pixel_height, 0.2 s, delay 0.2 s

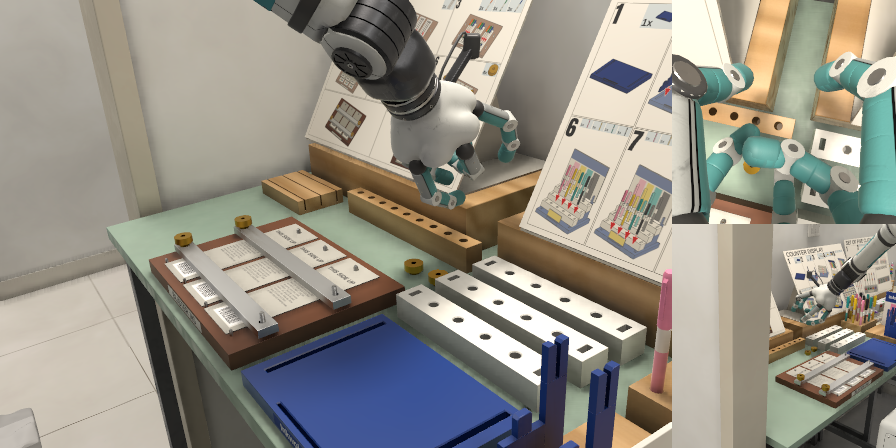R 135 263 740, 44 76 48, -6 56 -83, 47, tips 0 -49 147, 46 -15 146, -11 -15 113, -16 22 148, -27 -9 147. Base. Camera 392, -3 39 92, 100 9 0

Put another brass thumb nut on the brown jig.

R446201103473490532497t500499500i500500500m500500500r503496499l500500500 B500500500
